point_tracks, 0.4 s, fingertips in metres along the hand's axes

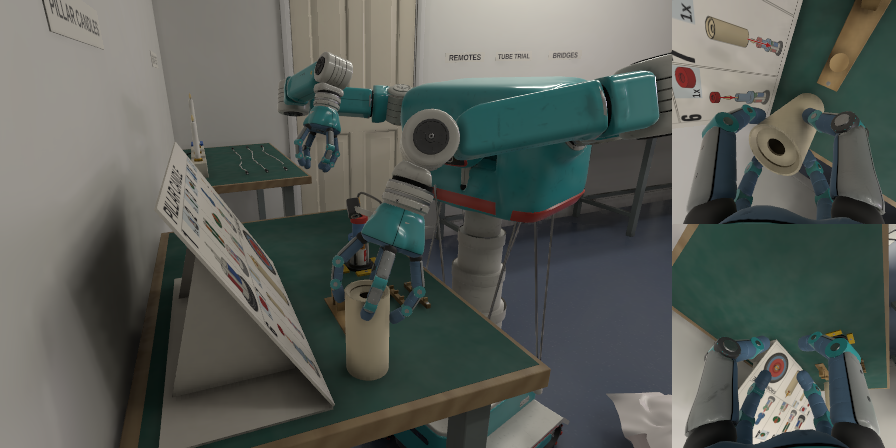R -49 -136 933, -20 98 1, 56 12 -82, 46, tips 0 -30 123, 29 0 123, 0 30 123, -30 0 123. L 41 100 518, -34 94 6, 8 -3 100, 57, tips 0 35 124, 35 0 123, 0 -35 123, -35 0 124. Camera 366, -3 -94 -34
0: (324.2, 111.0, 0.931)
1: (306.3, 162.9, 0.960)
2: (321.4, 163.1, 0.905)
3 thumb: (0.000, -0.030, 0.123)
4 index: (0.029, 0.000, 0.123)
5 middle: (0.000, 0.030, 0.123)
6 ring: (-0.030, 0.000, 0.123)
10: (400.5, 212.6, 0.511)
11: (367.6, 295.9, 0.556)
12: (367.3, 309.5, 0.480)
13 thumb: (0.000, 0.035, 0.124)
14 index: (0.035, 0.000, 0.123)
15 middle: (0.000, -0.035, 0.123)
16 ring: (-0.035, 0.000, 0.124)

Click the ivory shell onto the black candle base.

4 index: (0.029, 0.000, 0.122)
10: (400.5, 212.5, 0.511)
11: (367.6, 297.5, 0.546)
12: (367.4, 307.3, 0.490)
13 thumb: (0.000, -0.010, 0.093)
14 index: (-0.019, 0.000, 0.076)
15 middle: (0.000, 0.019, 0.077)
16 ring: (0.020, 0.000, 0.075)
